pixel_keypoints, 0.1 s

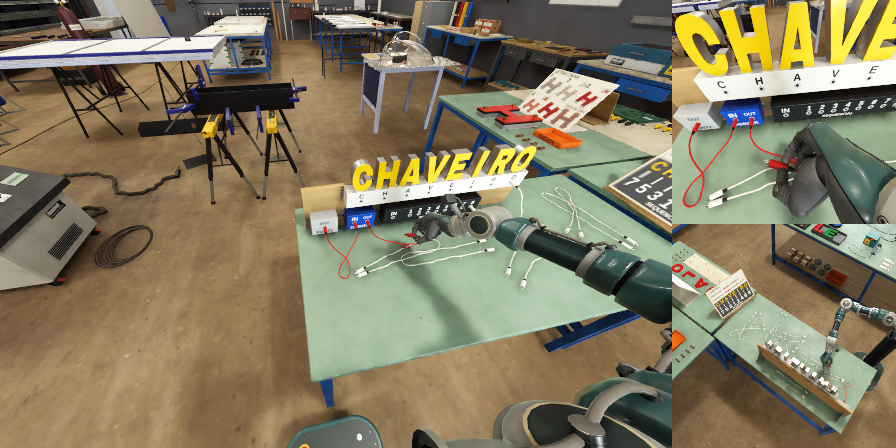R 241 42 703, -61 58 54, 17 -57 80, 1, tips 18 34 106, 19 55 108, 7 45 64, -10 42 58, -22 42 52. Base. Head -11 46. Camera 668, 0 -70 -72

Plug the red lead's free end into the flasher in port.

R607485508573516522574513511t500504498i501495497m500500500r500500500l500500499 E500500
